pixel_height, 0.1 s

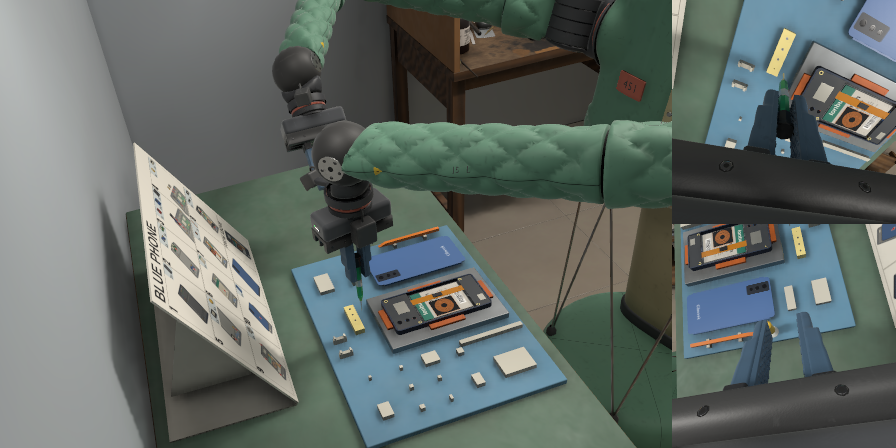R -79 671 1029, 22 71 -67, -95 0 -31, 24. L -38 700 817, 0 100 0, 87 0 49, 12. Camera 829, -6 60 80, 99 10 0

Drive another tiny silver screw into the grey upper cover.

R329179158 L352271123501453500488
